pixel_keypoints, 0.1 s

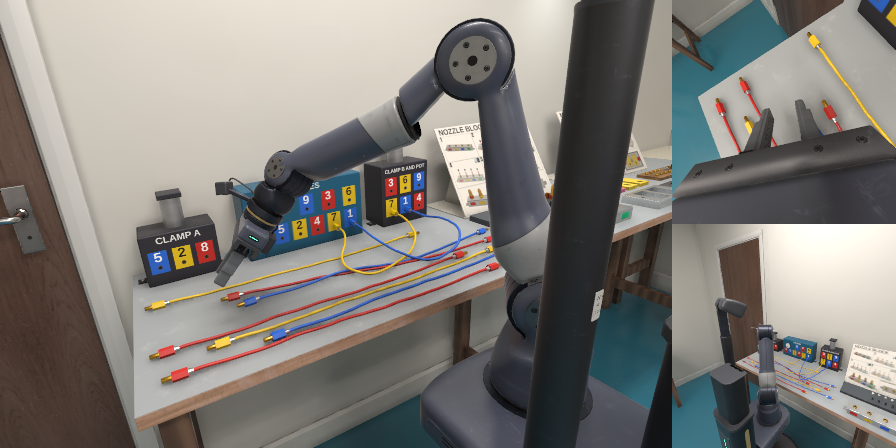R -210 93 703, -57 81 15, -20 -31 93, 32. Base. Camera 398, -7 -94 -33

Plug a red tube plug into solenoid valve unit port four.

R395518456359614437358594438
